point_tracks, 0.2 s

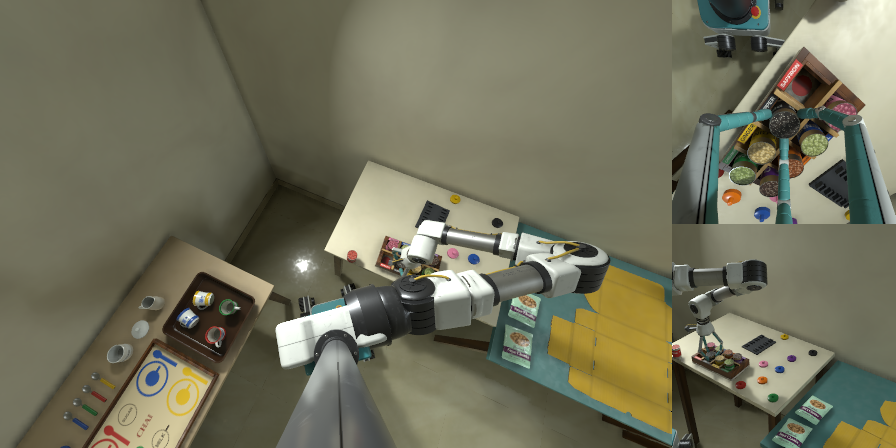R 286 169 1087, 3 29 96, 25 -93 27, 44, tips 0 -28 198, 25 15 199, -23 14 199. Base. Camera 1142, -1 -36 -93
0: (408.0, 257.9, 0.972)
1: (399.8, 269.3, 1.078)
2: (402.4, 255.0, 1.095)
3: (0.000, -0.028, 0.198)
4: (0.025, 0.015, 0.199)
5: (-0.023, 0.014, 0.199)
base: (0.000, 0.000, 0.000)

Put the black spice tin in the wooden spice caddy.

0: (408.7, 257.1, 0.960)
1: (400.1, 269.8, 1.065)
2: (403.1, 253.2, 1.085)
3: (0.000, -0.034, 0.198)
4: (0.030, 0.017, 0.199)
5: (-0.029, 0.018, 0.199)
